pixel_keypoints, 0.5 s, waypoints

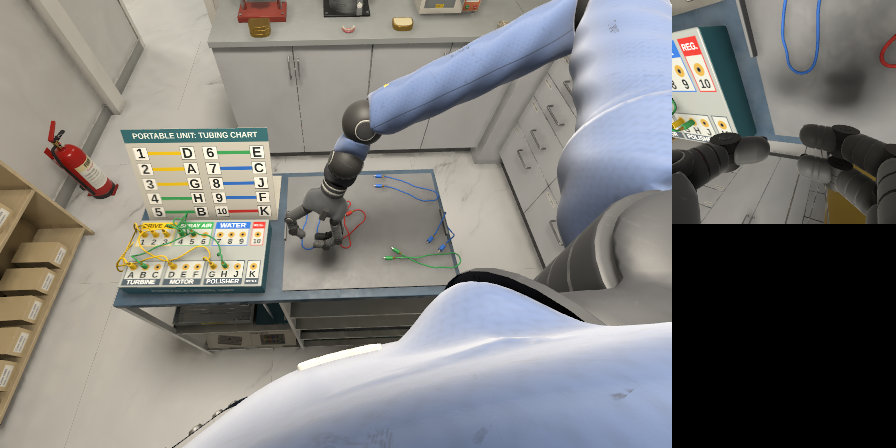R -75 42 871, -37 68 63, 92 34 18, 24, tips 0 -24 158, 15 23 160, -15 23 160. Base. Head -25 58. Camera 900, 0 -52 -85

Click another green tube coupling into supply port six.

R546489516527533523537529532t500500500i500500500m500500500 B500500500 E501500
